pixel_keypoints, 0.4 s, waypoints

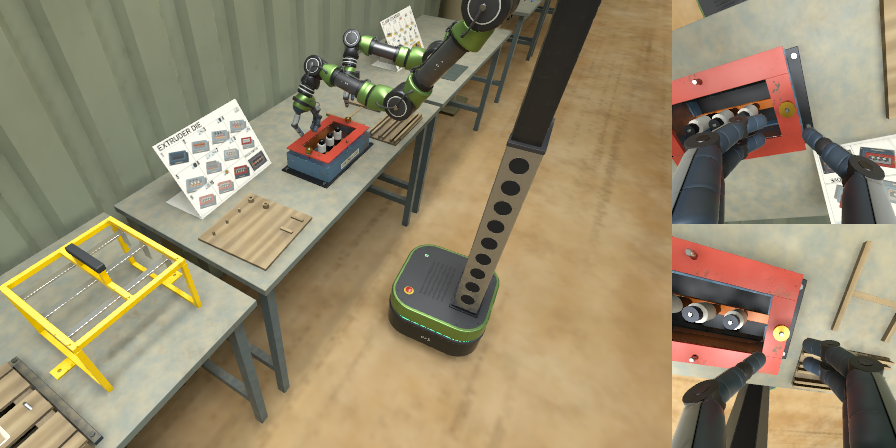R 54 -537 1725, 2 67 74, 24 -72 65, 40, tips 0 -29 145, 12 28 147, -12 28 147. L -109 -363 1539, 6 70 72, -79 47 -39, 39, tips 0 29 145, 12 -27 146, -12 -28 146. Base. Camera 1846, 1 -73 -68

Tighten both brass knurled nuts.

done
